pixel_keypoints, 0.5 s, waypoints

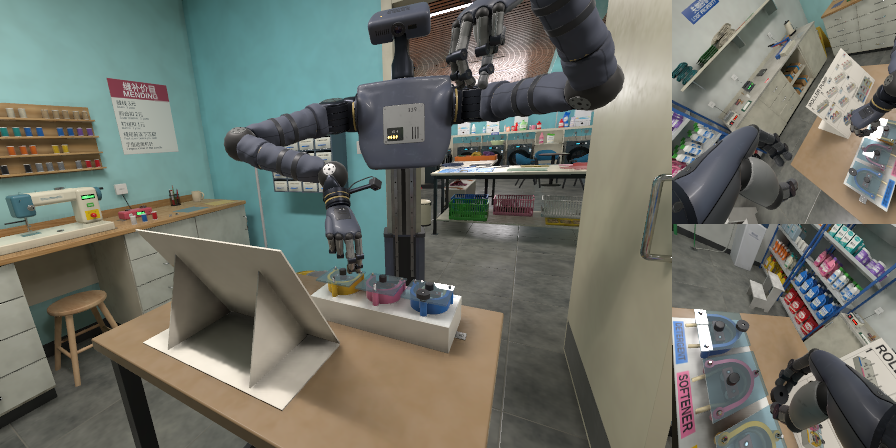R 38 94 704, 7 97 24, 15 23 -96, 19, tips 15 28 124, 23 63 125, 6 61 125, -10 42 56, -22 42 51. L 220 -230 492, 7 97 25, 87 -18 47, 25, tips 15 -27 124, 24 -67 125, 6 -66 125, -10 -40 66, -21 -39 59. Base. Camera 415, -7 -97 -25

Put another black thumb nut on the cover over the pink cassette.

R535490466536566458538572477t501515495i499493498m500493497r500500500l501499501 L639156500645284500627283500t500500500i500500500m500500500r500500499l500500500 B500500500
